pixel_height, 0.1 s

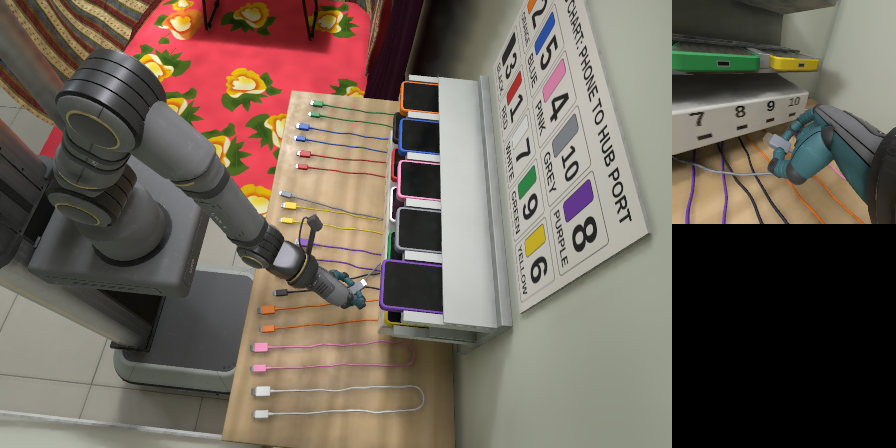R 71 767 259, 56 78 28, 53 -9 -84, 5, tips 15 27 90, 15 51 91, 5 38 53. Base. Camera 832, 4 89 46, 100 -4 0

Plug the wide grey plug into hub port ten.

R358298066502531502495t501512494i502490495m500500500 B500500500
